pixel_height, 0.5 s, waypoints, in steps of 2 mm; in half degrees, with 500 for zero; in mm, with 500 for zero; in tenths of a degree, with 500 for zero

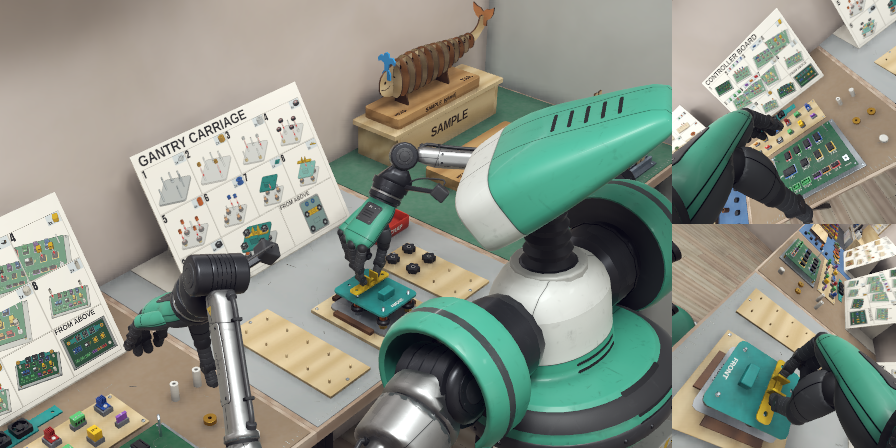R 46 1143 1638, 0 100 0, -70 0 -72, 10, tips 15 29 124, 16 62 125, 7 45 63, -10 43 56, -22 42 51. L -216 949 1169, 0 100 0, 73 0 -68, 96, tips 15 12 123, 21 -106 124, 4 -106 125, -13 -107 122, -28 -104 102. Base. Camera 2065, -1 53 85, 100 1 0

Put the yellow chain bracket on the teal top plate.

R368279456501498501490t500501500i500499500m500500500r500499500l500500500 L181358558 B500500500
